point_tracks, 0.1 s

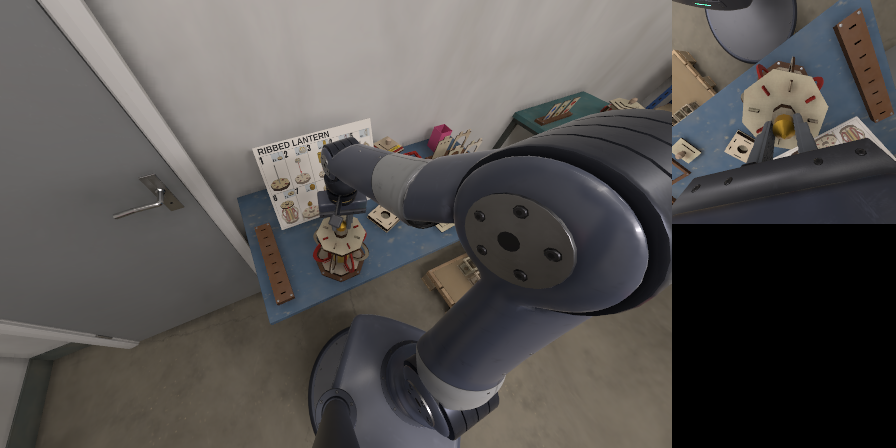R 14 3 611, 1 56 83, -99 11 -7, 29. Base. Camera 716, 0 -56 -83
0: (340.8, 194.6, 0.512)
1: (348.9, 223.0, 0.613)
2: (331.3, 225.0, 0.610)
base: (0.000, 0.000, 0.000)

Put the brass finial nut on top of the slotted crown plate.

0: (340.9, 196.3, 0.516)
1: (343.8, 224.7, 0.616)
2: (336.6, 225.5, 0.614)
